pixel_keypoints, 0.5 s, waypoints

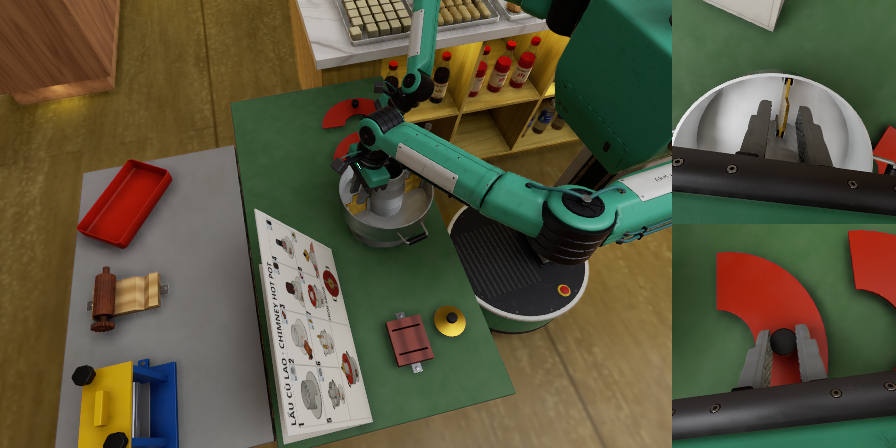R 97 -275 1226, -63 52 58, -26 -84 48, 23. L 53 -72 953, -18 56 81, -42 -79 45, 24. Base. Camera 970, -2 -49 -87

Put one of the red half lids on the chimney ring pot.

R561299442533346450530339441 L574420439543455447555493430 B500500500
